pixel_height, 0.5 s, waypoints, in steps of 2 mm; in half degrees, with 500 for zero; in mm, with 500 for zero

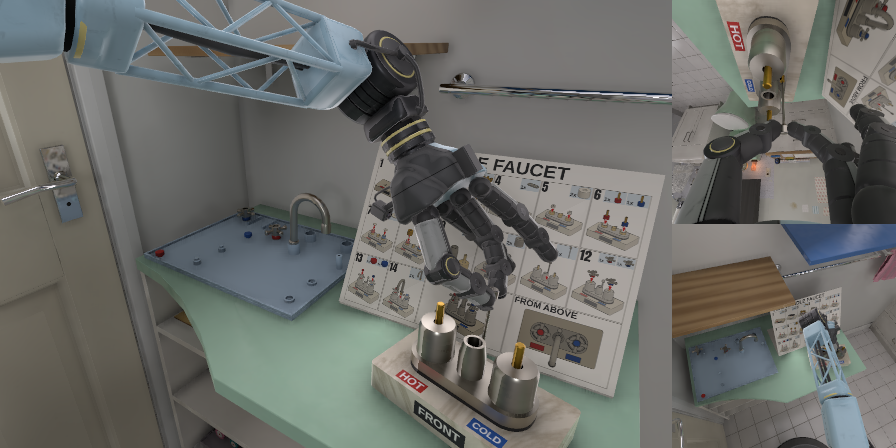R 172 257 405, 46 79 -41, 72 -5 69, 5, tips 0 -15 175, 30 94 176, 0 13 177, -30 95 176. Camera 1250, 0 40 92, 100 1 0

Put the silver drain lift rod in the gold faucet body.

R486287494500500500495t500527486i500500500m500460475r500500500
